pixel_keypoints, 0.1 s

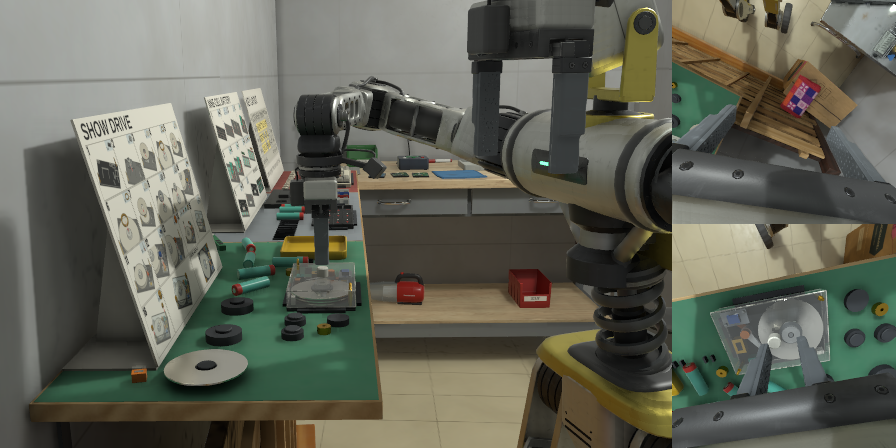R -22 45 1025, 2 98 21, 3 21 -98, 32. L 154 -62 557, 1 98 22, 27 21 -94, 110. Base. Camera 1348, -2 -98 -22

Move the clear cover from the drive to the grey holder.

R483424511486533510485546511 L689162499729401499645376499 B500500500
